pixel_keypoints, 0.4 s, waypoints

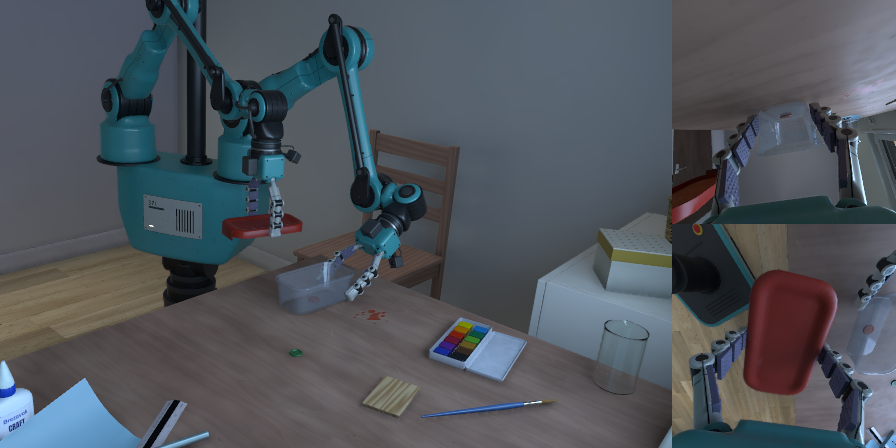R -158 2 1355, -7 95 30, 54 29 -79, 95. L 3 126 1288, -63 68 -37, 68 27 -68, 75. Camera 543, 7 -95 -31

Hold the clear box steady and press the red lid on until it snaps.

R429420500416490497438511503 L531527505500593515479570519
